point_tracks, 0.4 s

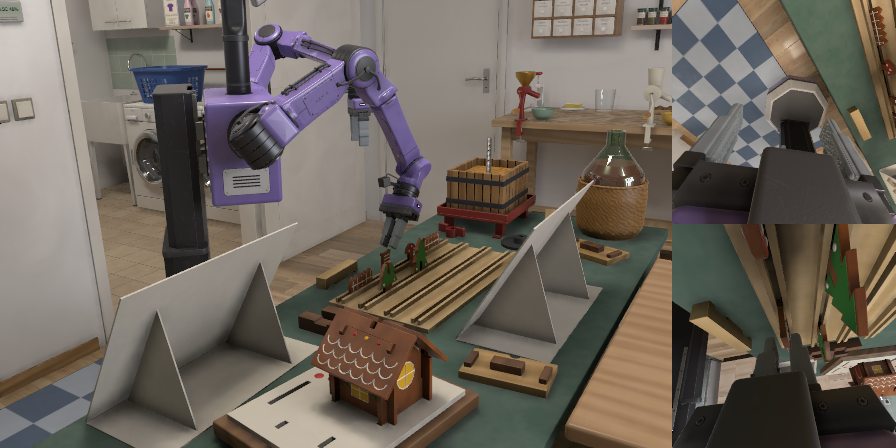R 137 47 1622, -32 93 -19, 79 15 -60, 17. L 71 -252 1889, 4 96 29, 19 27 -94, 94. Camera 625, -4 -96 -29
0: (402.4, 198.2, 1.645)
1: (382.3, 240.2, 1.633)
2: (394.6, 242.7, 1.611)
10: (357.6, 97.5, 1.854)
11: (363.2, 141.3, 1.835)
12: (354.6, 135.6, 1.942)

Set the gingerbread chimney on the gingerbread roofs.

0: (399.5, 206.7, 1.640)
1: (379.4, 249.0, 1.628)
2: (391.8, 251.5, 1.606)
10: (357.5, 97.6, 1.854)
11: (363.1, 141.4, 1.834)
12: (354.5, 135.7, 1.942)
